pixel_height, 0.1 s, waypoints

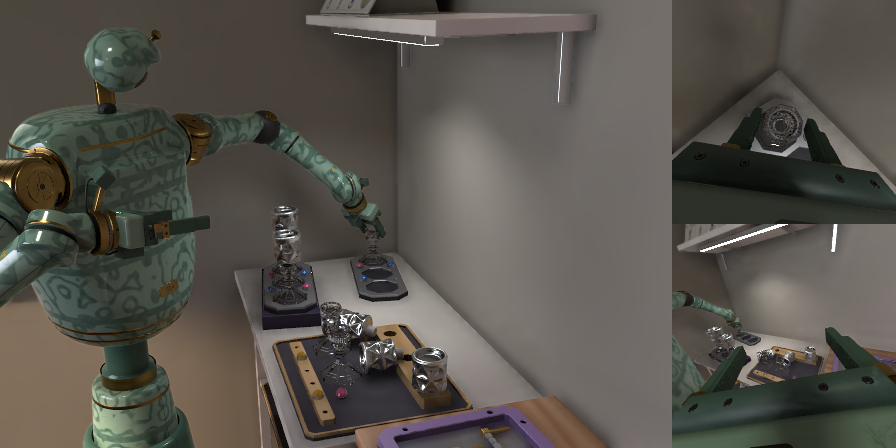R -256 324 1087, 75 8 66, 66 -12 -74, 110. L 94 668 2057, 40 79 47, 76 0 -65, 60. Base. Camera 784, -1 30 95, 100 3 0

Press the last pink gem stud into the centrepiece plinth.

R181219459500500500500 L372230116500500500500 B500500500
